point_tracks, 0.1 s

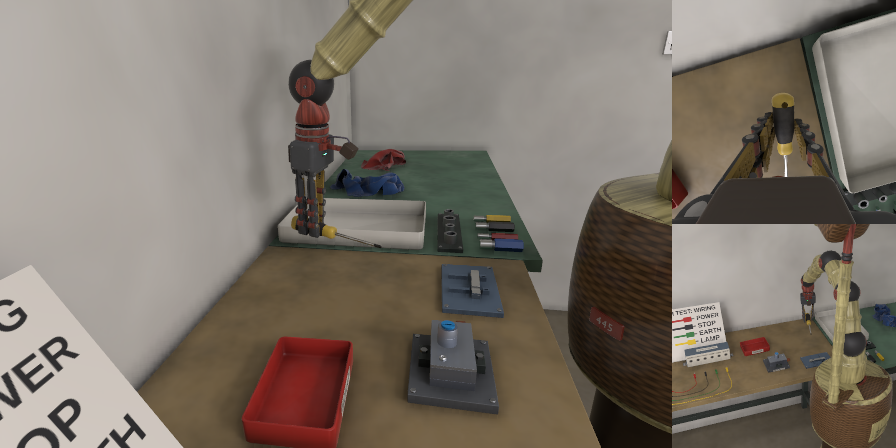R -46 -4 879, 0 90 43, 44 -39 81, 32. Camera 412, -4 -93 -36
0: (312.0, 166.3, 0.827)
1: (307.0, 226.1, 0.858)
2: (319.0, 216.7, 0.900)

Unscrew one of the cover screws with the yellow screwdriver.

0: (334.6, 167.9, 0.786)
1: (331.0, 225.1, 0.840)
2: (337.4, 221.3, 0.853)
